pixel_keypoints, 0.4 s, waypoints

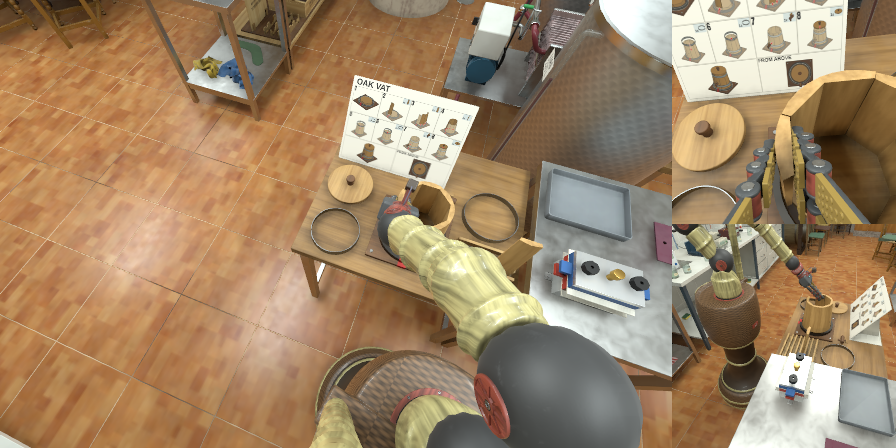R 185 -67 906, 21 -28 94, 93 36 -10, 14. Base. Camera 1761, 0 -44 -90

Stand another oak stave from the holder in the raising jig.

R561479502554460502569470501 B501500500
